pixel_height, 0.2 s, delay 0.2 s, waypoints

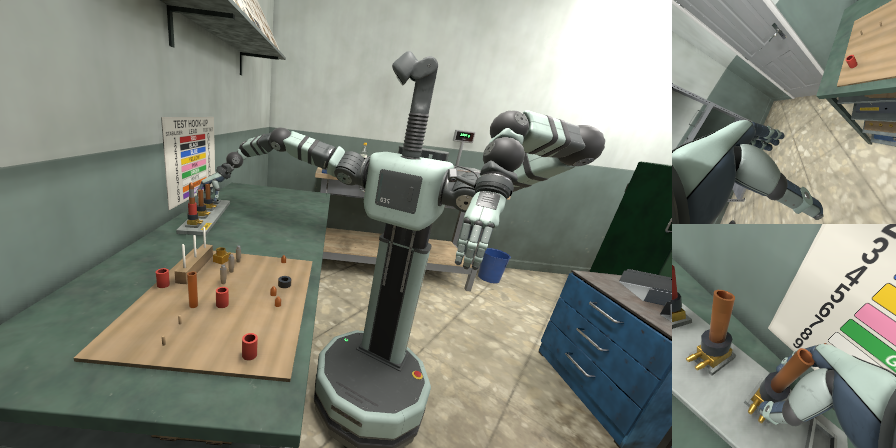R -501 391 1236, 5 95 -32, -99 0 -15, 40, tips 12 12 104, 19 65 105, 5 65 105, -8 34 52. L 271 213 516, 0 100 0, 50 0 86, 81, tips 13 10 103, 18 -89 104, 3 -89 105, -11 -90 102. Base. Camera 455, 4 34 94, 99 -11 0

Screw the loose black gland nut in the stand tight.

R208198064500481500501t500500500i500500500m501501500r500500504 L465251243500500500500 B500500500
